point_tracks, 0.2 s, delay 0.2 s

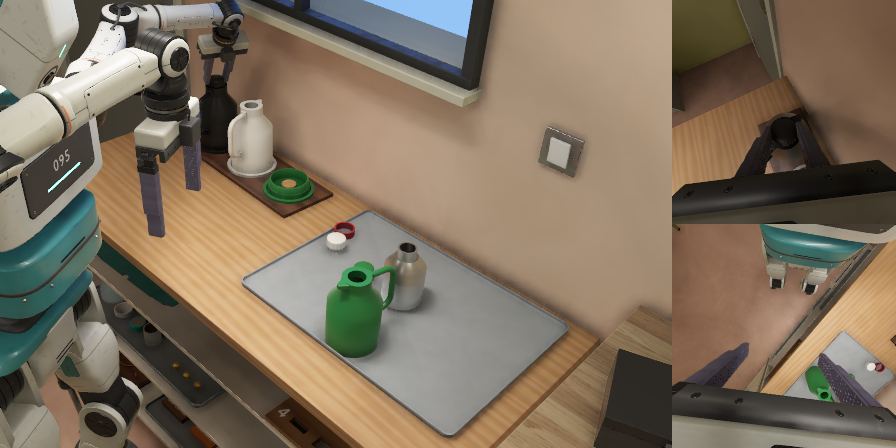R -259 -31 1185, -5 81 58, 25 -55 80, 128. L -341 -416 2084, -27 46 85, 89 -23 40, 44. Base. Camera 1107, 5 -81 -58
0: (168.9, 138.5, 1.115)
1: (154.3, 229.4, 1.126)
2: (193.4, 180.7, 1.244)
10: (220.9, 48.8, 1.983)
11: (225.9, 75.1, 2.097)
12: (204.3, 78.4, 2.071)
base: (0.000, 0.000, 0.000)

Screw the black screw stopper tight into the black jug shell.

0: (168.8, 138.2, 1.116)
1: (154.2, 229.1, 1.127)
2: (193.4, 180.5, 1.244)
10: (205.9, 50.3, 1.980)
11: (223.9, 79.3, 2.083)
12: (205.6, 76.7, 2.091)
